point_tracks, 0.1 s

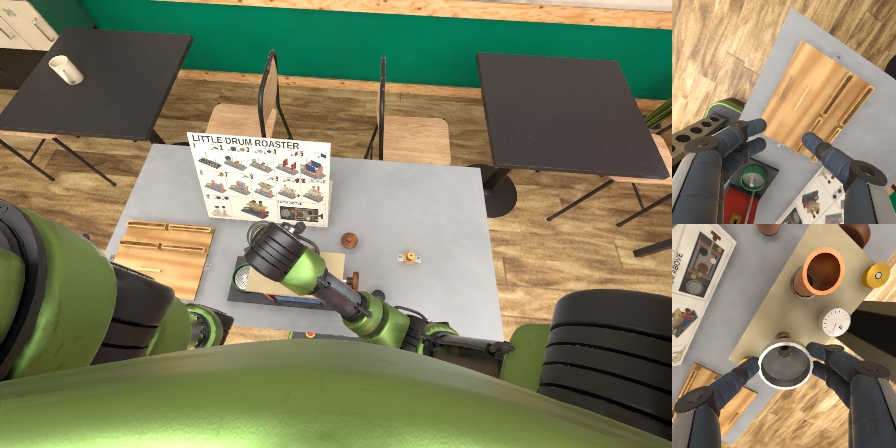R -143 89 682, -2 44 90, 57 75 -35, 49, tips 0 -33 145, 12 32 146, -12 34 147. L -579 98 680, 0 41 91, -32 -86 39, 38, tips 0 28 145, 12 -27 146, -12 -27 146. Base. Camera 896, 0 -41 -91
0: (266.1, 241.1, 0.574)
1: (269.2, 248.7, 0.694)
2: (283.3, 271.3, 0.670)
3: (0.000, -0.033, 0.145)
4: (0.012, 0.032, 0.146)
5: (-0.012, 0.034, 0.147)
10: (49.3, 247.0, 0.570)
11: (95.3, 252.6, 0.691)
12: (95.1, 274.7, 0.669)
13: (0.000, 0.028, 0.145)
14: (0.012, -0.027, 0.146)
15: (-0.012, -0.027, 0.146)
base: (0.000, 0.000, 0.000)

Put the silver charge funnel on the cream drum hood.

0: (266.9, 242.2, 0.580)
1: (271.3, 251.9, 0.698)
2: (282.2, 269.4, 0.679)
3: (0.000, -0.016, 0.141)
4: (0.012, 0.020, 0.144)
5: (-0.012, 0.020, 0.144)
